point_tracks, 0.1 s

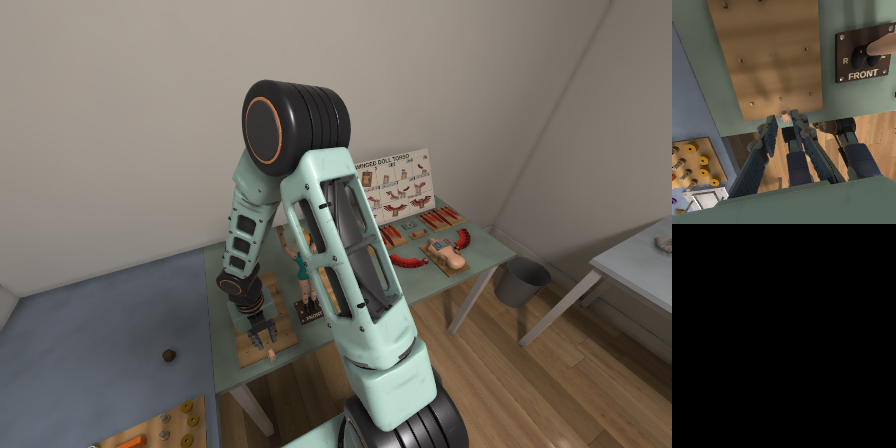R -195 319 690, 2 77 64, 86 -34 39, 26. Base. Camera 766, 0 -77 -64
0: (255.2, 314.8, 0.614)
1: (256.6, 342.3, 0.681)
2: (272.6, 333.7, 0.699)
base: (0.000, 0.000, 0.000)

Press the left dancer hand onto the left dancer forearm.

0: (255.2, 314.7, 0.614)
1: (256.6, 342.2, 0.681)
2: (272.7, 333.7, 0.699)
